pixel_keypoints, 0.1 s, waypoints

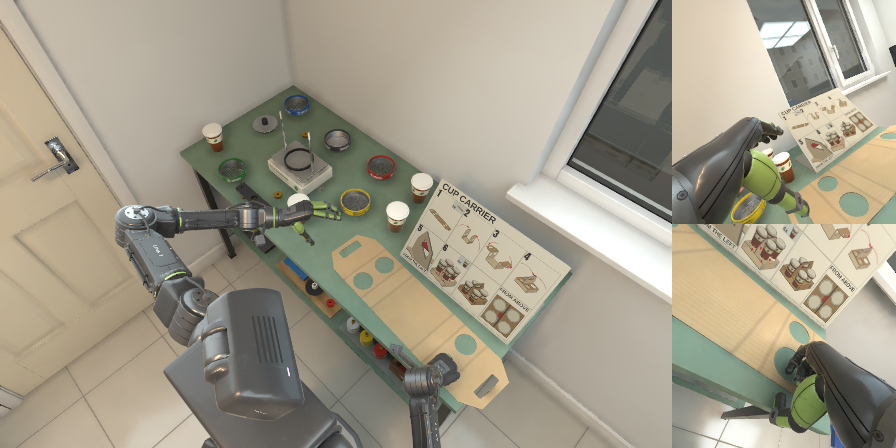R 275 421 1256, 3 59 81, 78 -52 35, 17, tips 17 24 107, 17 69 108, 6 44 74, -10 40 66, -21 39 60. L -34 16 1307, 73 47 50, -67 64 38, 96, tips 15 12 123, 21 -106 124, 4 -107 125, -13 -107 122, -27 -102 104. Base. Camera 1266, -3 -59 -81

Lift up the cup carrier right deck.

R604701500593728501600717499t500503500i500498500m500500500r500500500l500500500 L456477500t500500500i499500500m500500500r500500500l499497498 B500501500
